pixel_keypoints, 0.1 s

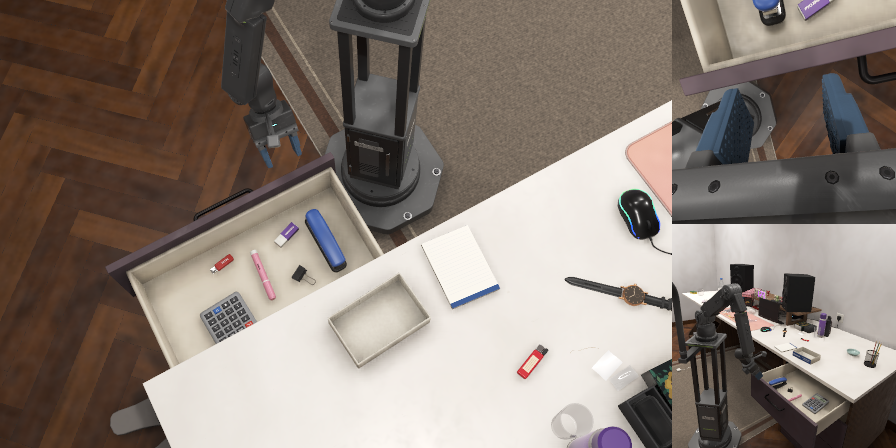R -117 -152 1660, 24 75 62, -91 40 -13, 56. Camera 2258, -5 -36 -93

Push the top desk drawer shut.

R423321526457380523425401524
